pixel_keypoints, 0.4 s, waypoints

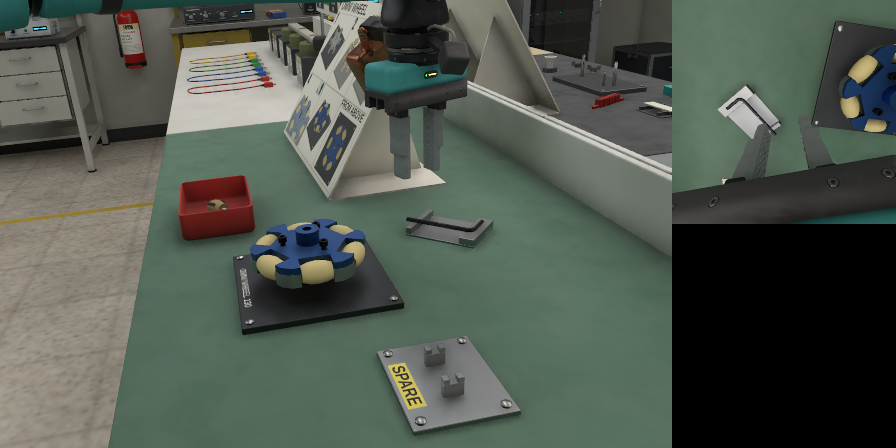R 96 -71 723, 6 91 40, -84 26 -47, 34. Camera 1194, -6 -91 -40

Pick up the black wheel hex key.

R623290555629425560612446541
